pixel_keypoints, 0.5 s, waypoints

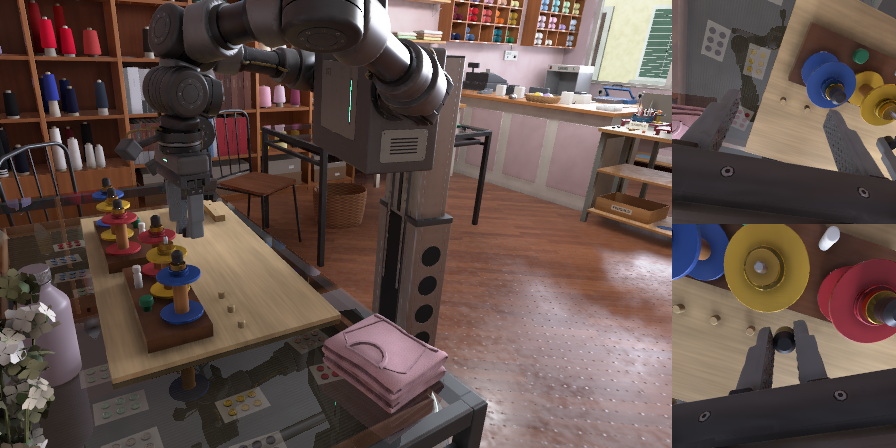R -324 12 999, -14 97 18, -87 -21 45, 20. L -248 -4 764, -5 93 36, -62 -31 72, 80. Base. Camera 548, 4 -93 -36

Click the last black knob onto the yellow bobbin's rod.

R338406447338495452331491444 L347377476342475476364500479 B500500500
